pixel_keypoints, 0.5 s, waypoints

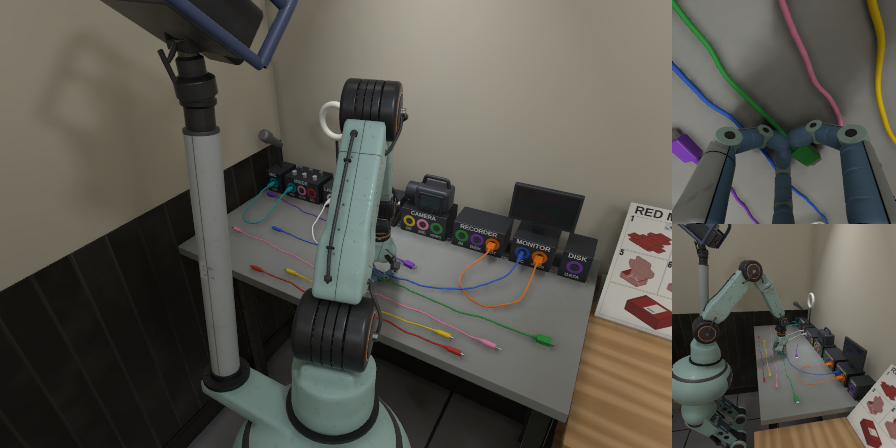R 115 154 1202, 2 82 56, -99 -5 11, 1, tips 0 -2 130, 11 7 130, -9 4 129. Base. Camera 786, -4 -84 -54

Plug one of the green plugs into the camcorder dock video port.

R541504473543558475538557474t500509494i487491490m512494491 B500500500
